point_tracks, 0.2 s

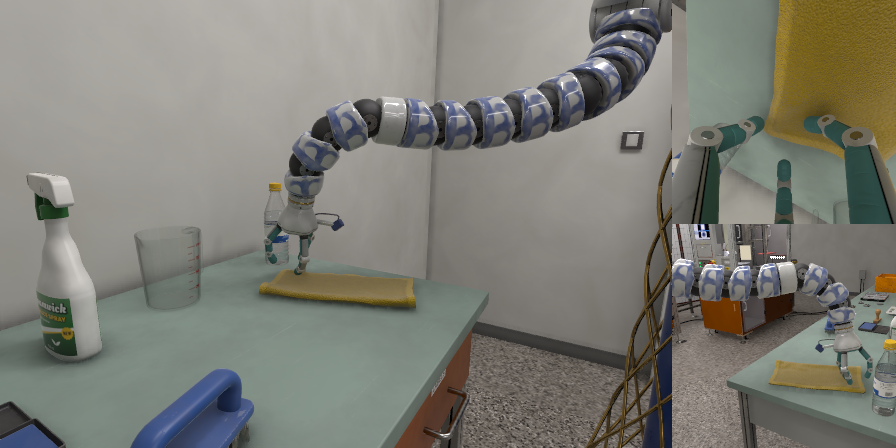R -103 88 918, -17 88 44, -54 30 -79, 59, tips 0 -34 147, 29 17 147, -38 22 146. Camera 1156, 0 -98 -19
0: (298.0, 215.1, 0.865)
1: (301.8, 254.1, 0.949)
2: (281.1, 266.5, 0.887)
3: (0.000, -0.034, 0.147)
4: (0.029, 0.017, 0.147)
5: (-0.038, 0.022, 0.146)

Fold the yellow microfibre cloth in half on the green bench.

0: (298.2, 215.3, 0.865)
1: (302.1, 254.2, 0.950)
2: (281.2, 266.7, 0.887)
5: (-0.039, 0.023, 0.146)
